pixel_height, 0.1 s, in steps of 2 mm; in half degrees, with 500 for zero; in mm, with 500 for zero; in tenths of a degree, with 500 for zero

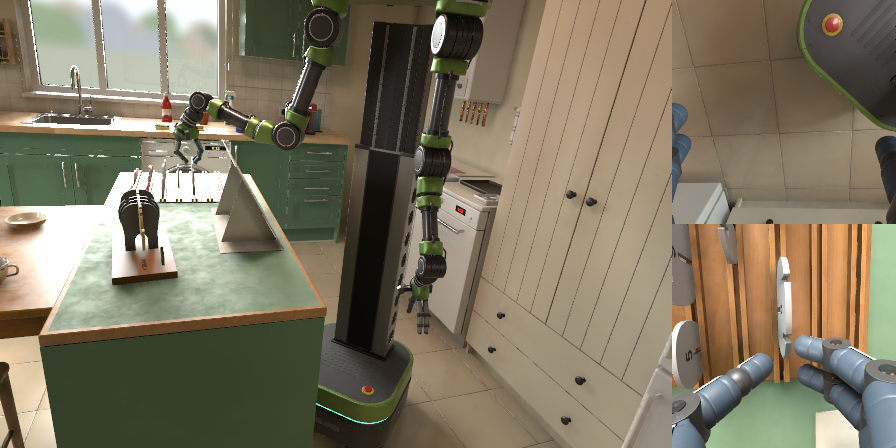R -537 388 1652, 3 97 26, 92 -13 38, 15, tips 0 -17 145, 12 16 146, -12 16 147. L 358 798 1286, 1 100 -10, -14 10 99, 126, tips 0 75 145, 12 -74 147, -12 -74 147. Base. Camera 1427, 3 34 94, 100 -9 0

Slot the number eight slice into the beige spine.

R192162509498509499499t500500500i500500500m500500500 B500500500
